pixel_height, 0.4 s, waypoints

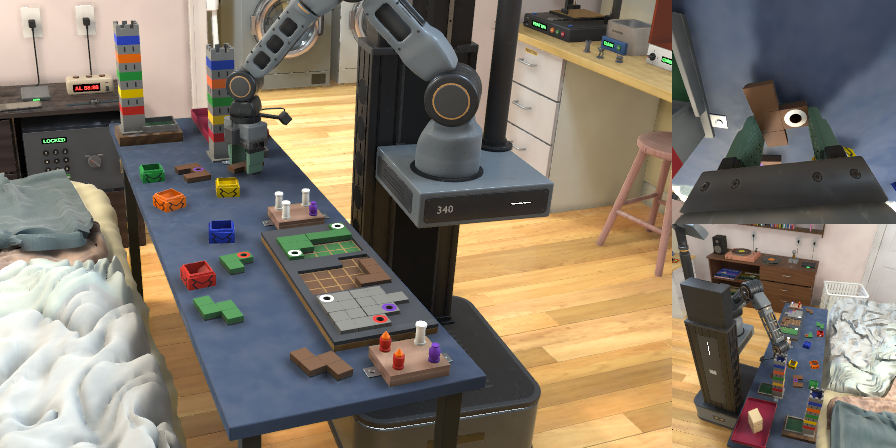R -184 679 1786, 0 100 0, 67 0 -74, 55. Base. Camera 707, 1 42 91, 100 -3 0

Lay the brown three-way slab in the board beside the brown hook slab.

R252147086500505500490 B500500500
